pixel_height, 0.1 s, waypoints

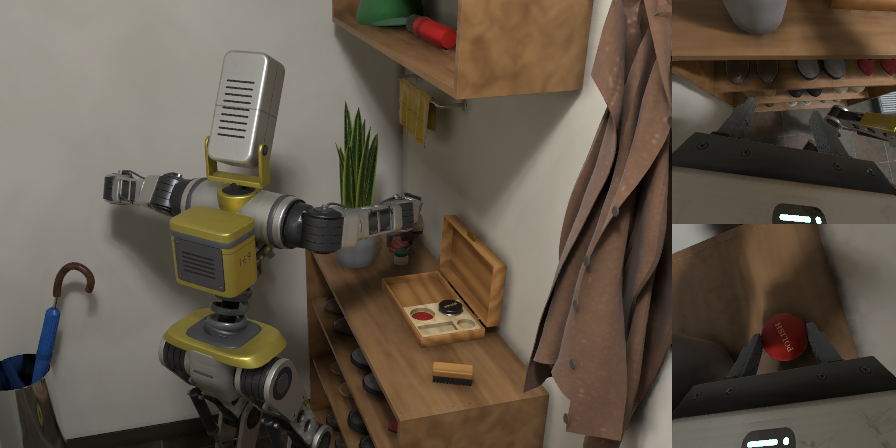R 191 1022 2118, -9 84 53, 99 0 17, 61. L -203 959 1962, 64 76 2, -1 4 -100, 75. Base. Camera 1054, 0 41 91, 100 1 0

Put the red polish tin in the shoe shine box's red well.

R399236051499501500489 L270246095500500500500 B500500501
